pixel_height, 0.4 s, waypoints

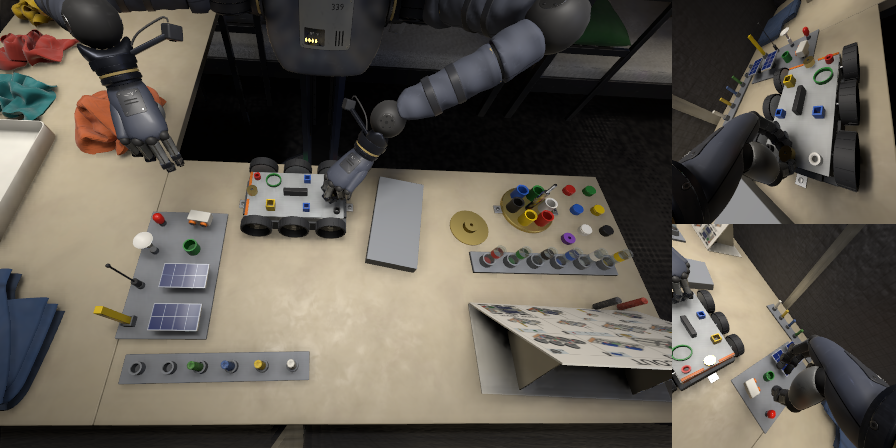R -285 500 400, 0 100 0, 43 0 -90, 25, tips 15 27 124, 24 67 125, 6 67 125, -10 40 66, -21 39 59. L 47 667 437, 0 100 0, 78 -1 63, 19, tips 15 -30 124, 23 -64 125, 7 -64 125, -10 -42 56, -22 -42 51. Base. Camera 744, 6 89 46, 100 -6 0

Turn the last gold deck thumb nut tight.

R170153243500500500499t500500500i500500500m500500500r500500500l500500500 L337191077499517501485t500491498i500504499m500505498r500498499l500500500 B500500500
